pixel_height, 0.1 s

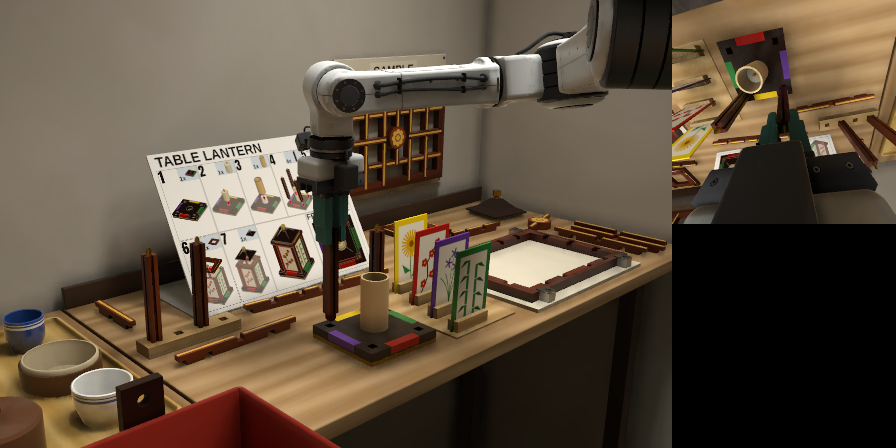R -8 333 1104, -1 100 0, -76 0 -65, 17. Base. Camera 511, 0 28 96, 100 0 0

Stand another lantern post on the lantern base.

R330234175500500500483 B500500500
